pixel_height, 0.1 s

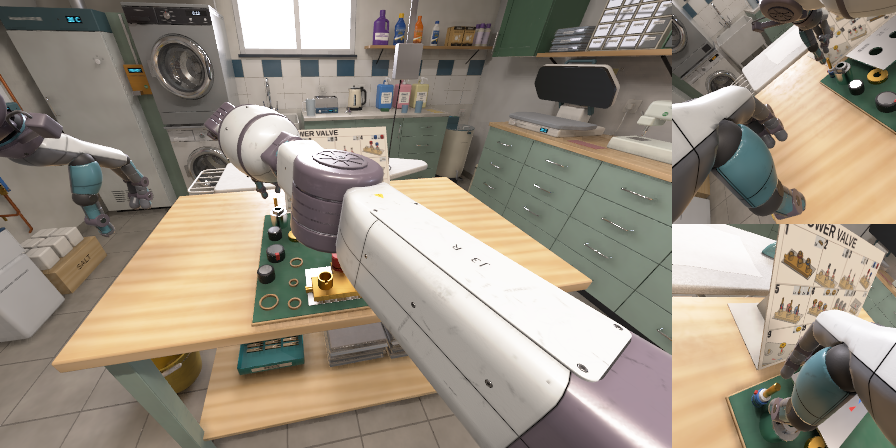R -214 358 755, -1 100 -2, 64 2 77, 17, tips 21 32 153, 23 84 155, 9 54 93. L -411 246 419, 0 100 1, 0 1 -100, 75, tips 21 -11 154, 30 -105 155, 6 -106 154. Base. Head -10 33. Camera 481, 0 55 84, 100 0 0

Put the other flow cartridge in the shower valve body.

R271190119501500500501t500500500i499500500m500500500 L123211236500500500501t500500500i500500500m500500500 B500500500 E500501
